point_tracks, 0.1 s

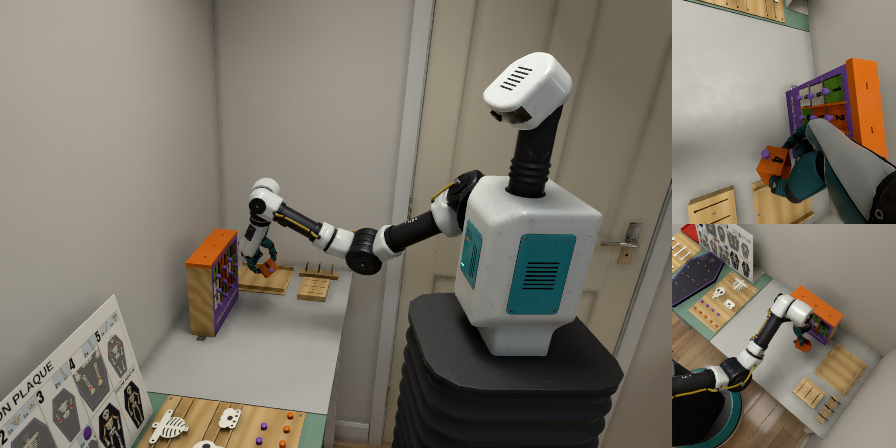R -204 115 1407, 27 65 71, -73 62 -28, 24, tips 15 20 124, 15 73 125, 6 45 63, -10 43 56, -22 42 51. Base. Camera 831, 5 -92 -39
0: (247.9, 236.9, 1.322)
1: (270.4, 258.1, 1.414)
2: (258.6, 267.9, 1.401)
3: (0.015, 0.020, 0.124)
4: (0.015, 0.073, 0.125)
5: (0.006, 0.045, 0.063)
6: (-0.010, 0.043, 0.056)
7: (-0.022, 0.042, 0.051)
base: (0.000, 0.000, 0.000)

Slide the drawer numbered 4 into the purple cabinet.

0: (258.2, 230.1, 1.331)
1: (267.9, 256.2, 1.423)
2: (261.0, 262.2, 1.407)
3: (0.016, 0.036, 0.121)
4: (0.017, 0.058, 0.122)
5: (0.006, 0.044, 0.063)
7: (-0.021, 0.041, 0.052)
